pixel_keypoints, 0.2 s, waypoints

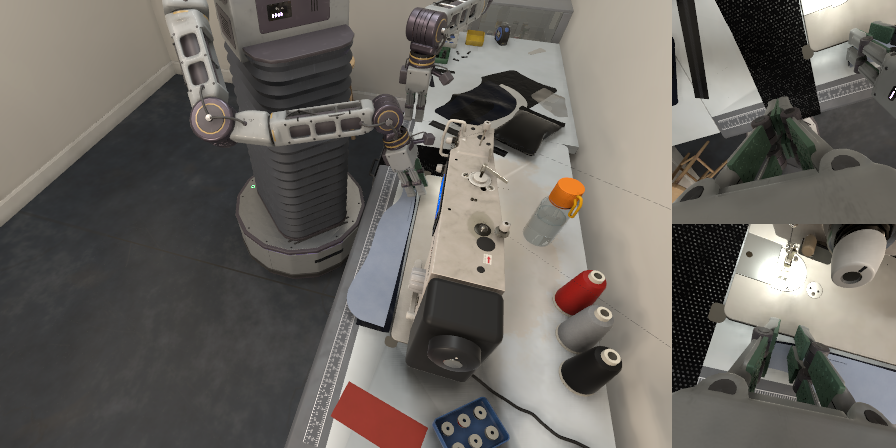R 219 -103 997, 44 67 60, -29 73 -61, 22. L 218 -305 1022, 4 65 76, -30 73 -61, 0. Camera 1490, 0 -64 -77

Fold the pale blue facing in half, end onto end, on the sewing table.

R563393507579437506577453506 L582274500576341498577332503
